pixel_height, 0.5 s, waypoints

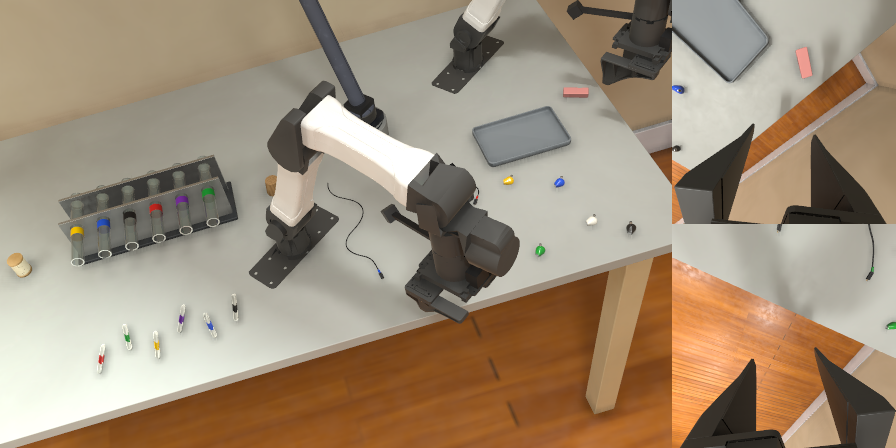R -9 1003 669, 4 100 -4, 65 0 76, 75. L 366 1003 1128, -1 100 1, 65 0 76, 73. Camera 1126, -13 77 63, 99 17 0

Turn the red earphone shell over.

L563116100494560497462
